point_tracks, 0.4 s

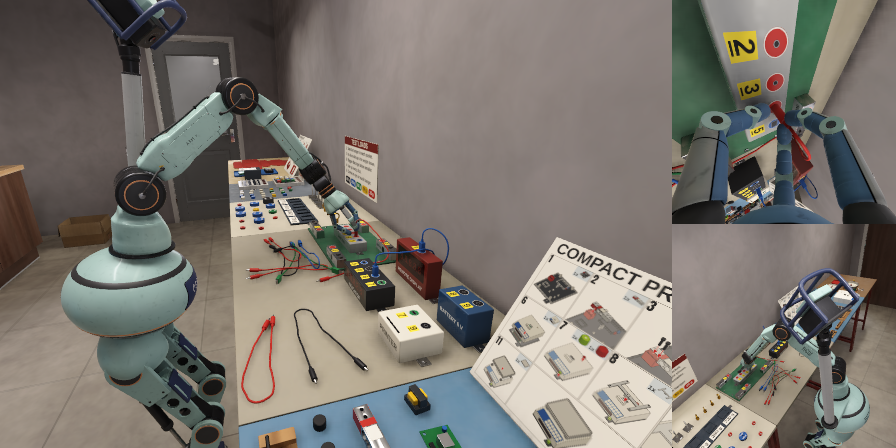R 66 14 1254, 59 80 13, 77 -51 -38, 15, tips 0 -27 146, 8 5 144, -9 6 145. Base. Camera 499, -1 -94 -33
0: (333.8, 200.1, 1.238)
1: (349.6, 229.4, 1.261)
2: (357.3, 224.5, 1.247)
3: (0.000, -0.027, 0.146)
4: (0.008, 0.005, 0.144)
5: (-0.009, 0.006, 0.145)
base: (0.000, 0.000, 0.000)

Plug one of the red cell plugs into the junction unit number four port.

0: (333.8, 204.3, 1.243)
1: (350.7, 232.6, 1.264)
2: (355.7, 229.6, 1.255)
4: (-0.003, 0.000, 0.138)
5: (0.003, -0.001, 0.138)
